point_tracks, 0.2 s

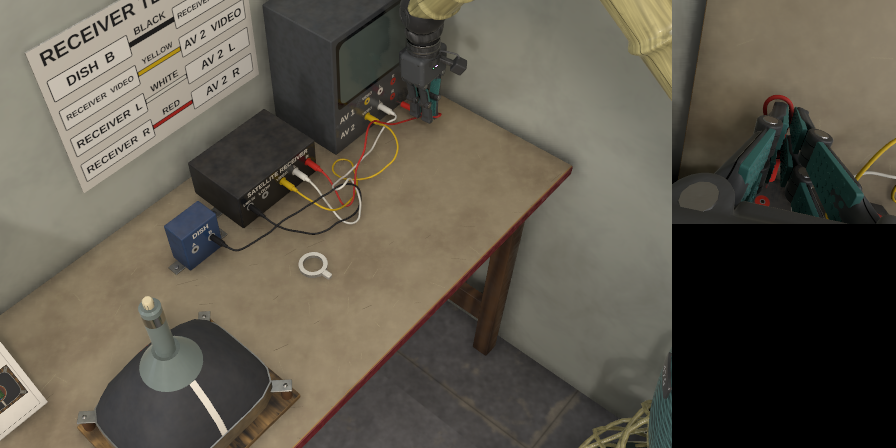R 178 -231 1579, 9 68 73, -66 59 -46, 5. Base. Camera 1119, -3 -64 -77
0: (422.7, 59.5, 1.491)
1: (426.8, 105.5, 1.585)
2: (419.1, 112.0, 1.573)
base: (0.000, 0.000, 0.000)

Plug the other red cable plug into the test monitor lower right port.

0: (418.4, 58.6, 1.495)
1: (421.8, 105.2, 1.587)
2: (415.8, 110.3, 1.578)
